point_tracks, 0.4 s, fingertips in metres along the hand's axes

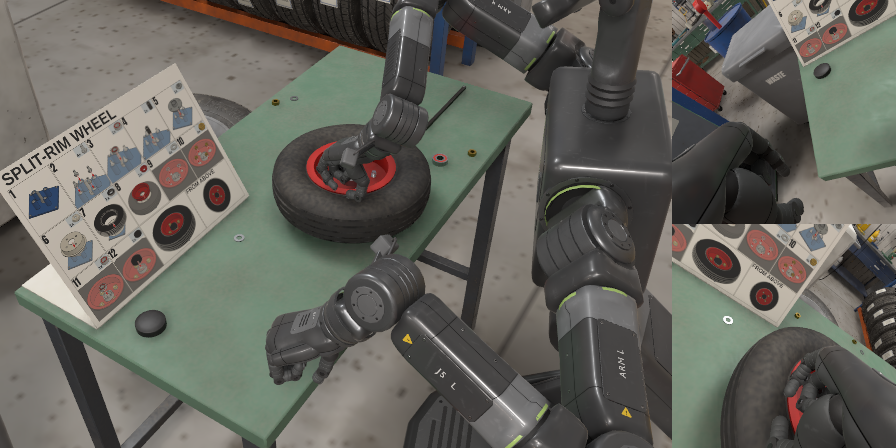R 13 -54 1305, 0 75 66, -75 -43 49, 11, tips 17 28 107, 17 66 108, 6 43 74, -10 40 66, -22 39 59. L -44 195 946, 0 75 66, 97 16 -19, 14, tips 15 -26 124, 15 -68 126, 6 -43 74, -10 -40 66, -21 -39 59. Base. Camera 940, 0 -75 -66
0: (342.1, 138.6, 1.225)
1: (348.6, 196.8, 1.297)
2: (335.4, 189.6, 1.313)
3 thumb: (0.017, 0.028, 0.107)
4 index: (0.017, 0.066, 0.108)
5 middle: (0.006, 0.043, 0.074)
6 ring: (-0.010, 0.040, 0.066)
7 little: (-0.022, 0.039, 0.059)
10: (298.5, 309.4, 0.867)
11: (314.1, 373.3, 0.943)
12: (289.1, 368.0, 0.949)
13 thumb: (0.015, -0.026, 0.124)
14 index: (0.015, -0.068, 0.126)
15 middle: (0.006, -0.043, 0.074)
16 ring: (-0.010, -0.040, 0.066)
17 little: (-0.021, -0.039, 0.059)
base: (0.000, 0.000, 0.000)

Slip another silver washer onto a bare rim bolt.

0: (348.8, 155.4, 1.194)
1: (357.0, 212.7, 1.269)
2: (339.8, 208.0, 1.279)
4 index: (0.017, 0.067, 0.108)
5 middle: (0.006, 0.044, 0.074)
7 little: (-0.021, 0.039, 0.059)
10: (298.6, 309.5, 0.867)
11: (314.1, 373.4, 0.943)
12: (289.1, 368.1, 0.949)
